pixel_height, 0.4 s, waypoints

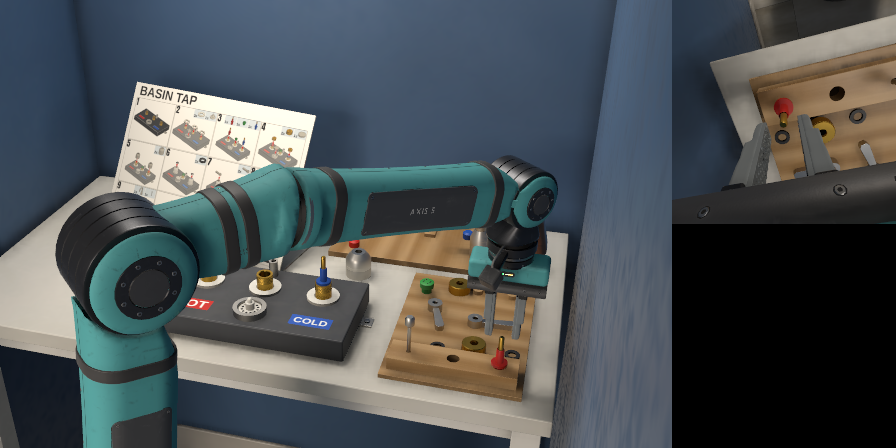R 244 735 1038, 0 100 0, -96 0 27, 28. Camera 837, 0 47 88, 100 0 0

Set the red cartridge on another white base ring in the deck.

R499353053
